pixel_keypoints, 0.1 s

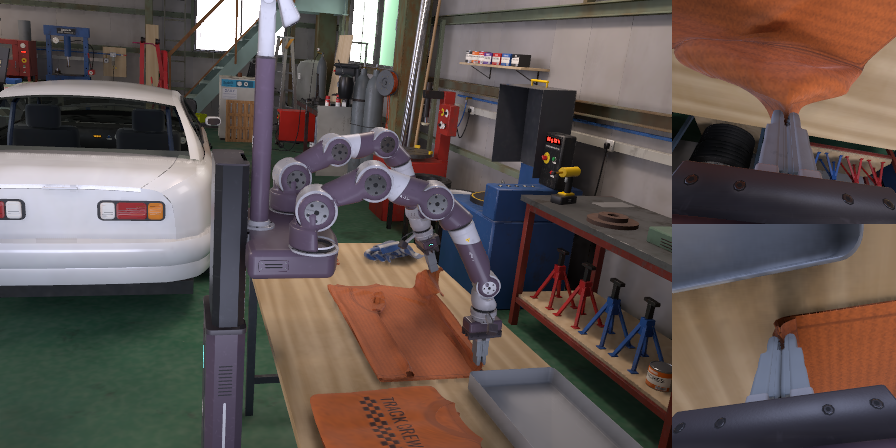R 394 372 1716, -2 96 28, -97 5 -23, 5. L 341 152 2189, 30 89 34, -24 -27 93, 4. Base. Camera 1654, 7 -96 -27

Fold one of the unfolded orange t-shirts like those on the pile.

R643637497642696497636697498 L582508495589552492591555497 B500500500
